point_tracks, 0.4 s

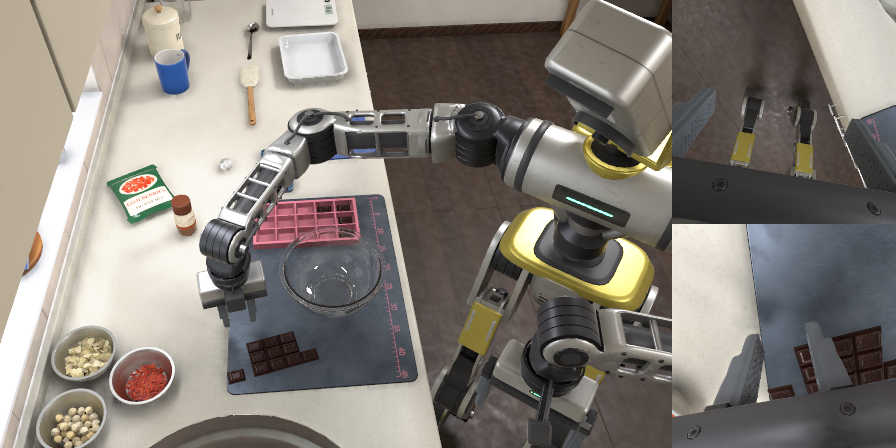R -177 169 1153, 1 68 73, 97 -19 16, 37. L 248 257 829, 0 68 73, -83 -41 38, 110. Base. Camera 1011, 0 -68 -73
0: (229.5, 275.0, 1.065)
1: (222.5, 318.9, 1.148)
2: (253.5, 312.3, 1.158)
10: (546.4, 372.5, 0.741)
11: (478.7, 393.2, 0.854)
12: (571.9, 445.7, 0.804)
base: (0.000, 0.000, 0.000)

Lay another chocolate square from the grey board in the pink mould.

0: (223.5, 325.2, 1.009)
1: (216.1, 367.8, 1.092)
2: (248.5, 359.9, 1.103)
10: (546.6, 372.7, 0.741)
11: (478.8, 393.3, 0.854)
12: (572.0, 445.9, 0.804)
